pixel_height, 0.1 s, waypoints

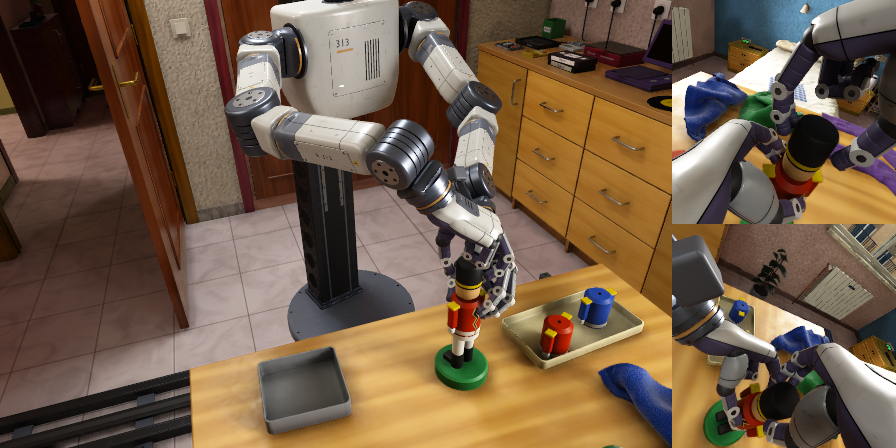R 169 472 608, -1 100 0, 99 1 -14, 42, tips 15 19 124, 24 76 125, 6 75 125, -10 42 56, -22 42 51. L 176 543 612, -54 62 -57, -72 0 69, 41, tips 15 -18 124, 24 -73 126, 7 -73 125, -10 -43 56, -22 -42 51. Base. Camera 697, -4 53 85, 100 7 0

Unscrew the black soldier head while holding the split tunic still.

R468268224500577500503t500498500i500501500m500501500r501497505l500498505 L469303150501498500486t501471492i498515497m500513496r500500500l500500500
